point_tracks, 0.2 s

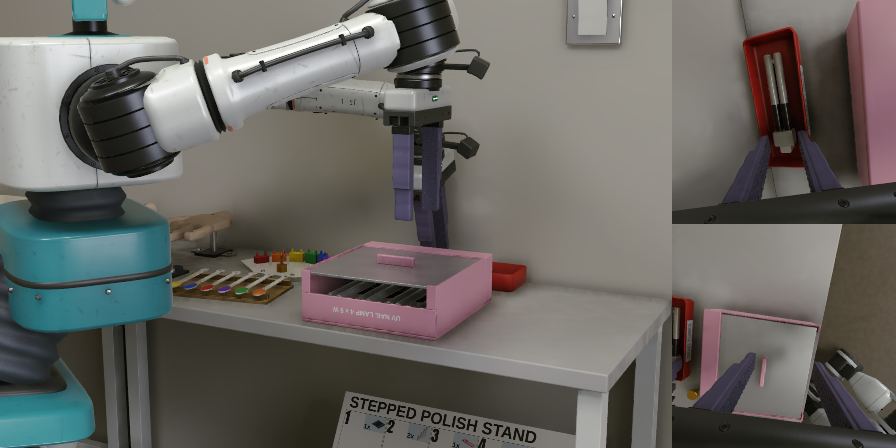R 115 -25 1390, 1 98 19, -48 17 -86, 80. L 168 42 1667, 14 89 42, -47 44 -77, 40. Base. Camera 416, -1 -98 -19
0: (417.5, 120.0, 1.367)
1: (430.7, 200.3, 1.433)
2: (401.6, 211.1, 1.347)
10: (427.2, 183.2, 1.617)
11: (427.5, 256.3, 1.645)
12: (441.5, 240.0, 1.690)
base: (0.000, 0.000, 0.000)

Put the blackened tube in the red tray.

0: (417.4, 119.9, 1.367)
1: (430.6, 200.2, 1.433)
2: (401.5, 211.1, 1.347)
10: (422.3, 164.5, 1.602)
11: (420.3, 241.3, 1.622)
12: (439.3, 220.2, 1.683)
